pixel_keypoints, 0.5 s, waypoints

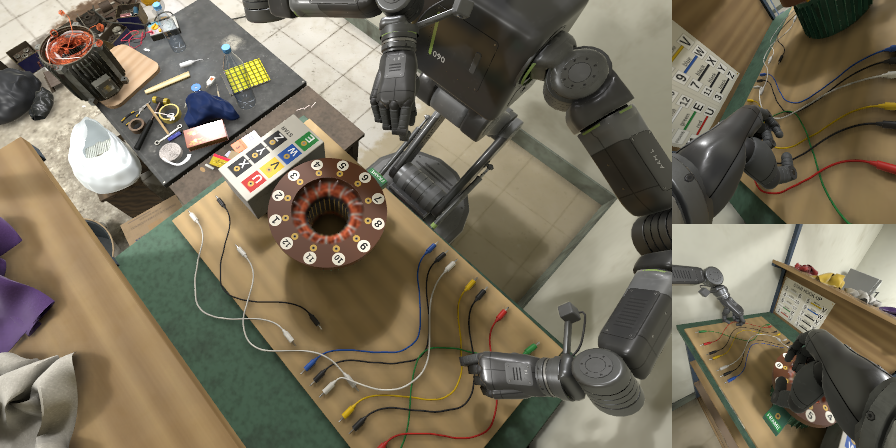R 137 -172 637, 25 66 71, -32 74 -59, 14, tips 17 26 107, 17 68 108, 6 44 74, -10 40 66, -22 39 60. L 298 284 689, 2 36 93, 100 4 -4, 14, tips 17 -26 106, 17 -68 108, 6 -43 74, -10 -40 66, -22 -39 60. Base. Camera 832, -2 -37 -93

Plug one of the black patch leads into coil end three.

R555269547569338551563354569t500500500i500500500m500500500r500500500l500500500 L671708500655707500634706500t500500500i500501500m500500500r500500500l500500500 B500500500
